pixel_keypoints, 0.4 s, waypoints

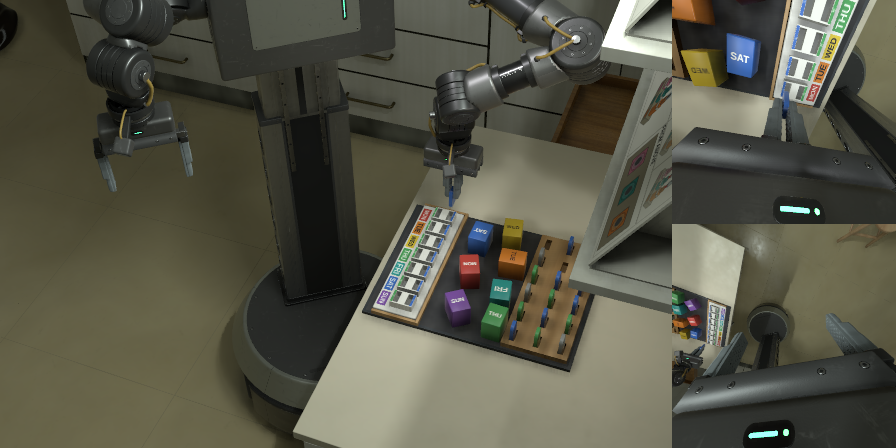R -292 -77 1622, 7 70 72, -97 20 -10, 110. L 241 -68 2131, 7 70 72, -92 -24 32, 7. Base. Camera 1606, -7 -70 -71

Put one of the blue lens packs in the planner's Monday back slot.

R298338500 L613400512608462511616465512 B500500500
